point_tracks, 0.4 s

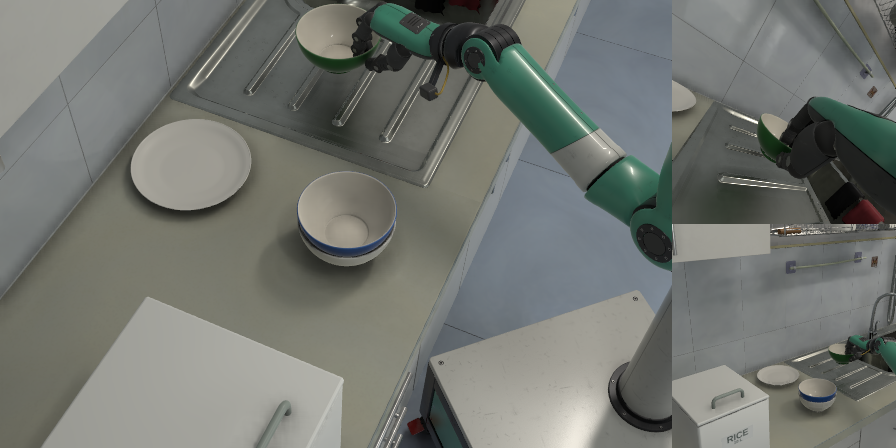R 55 -285 1570, -37 24 90, -61 -79 -3, 4, tips 21 46 152, 29 69 155, 6 71 155. Camera 1175, 1 -61 -79
0: (397.4, 24.7, 1.463)
1: (371.4, 61.1, 1.571)
2: (362.8, 49.8, 1.570)
3: (0.021, 0.046, 0.152)
4: (0.029, 0.069, 0.155)
5: (0.006, 0.071, 0.155)

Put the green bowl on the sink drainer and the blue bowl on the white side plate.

0: (393.2, 43.5, 1.506)
1: (368.5, 75.1, 1.616)
2: (362.0, 65.7, 1.615)
3: (0.024, 0.073, 0.141)
4: (0.029, 0.048, 0.145)
5: (0.007, 0.059, 0.149)
